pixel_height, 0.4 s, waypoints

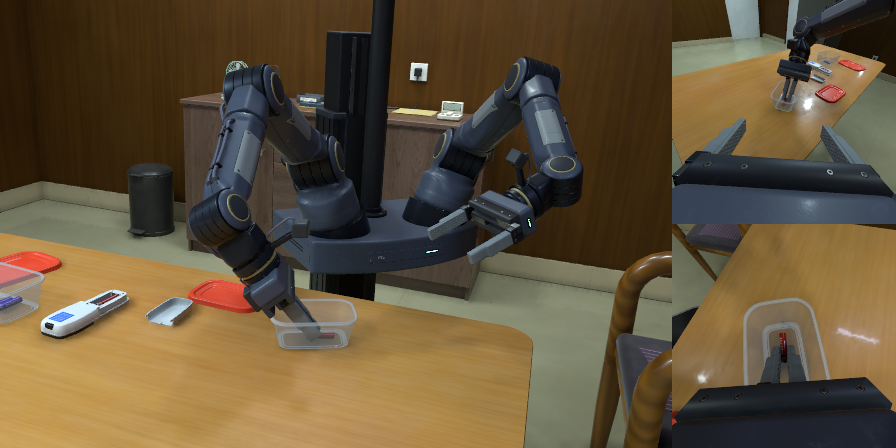R -16 450 879, 61 79 5, 7 1 -100, 9. L 208 329 963, -84 41 -36, -40 0 92, 108. Camera 468, 1 30 95, 100 -5 0

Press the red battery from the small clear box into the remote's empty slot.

R304299068500501500498 L454242140
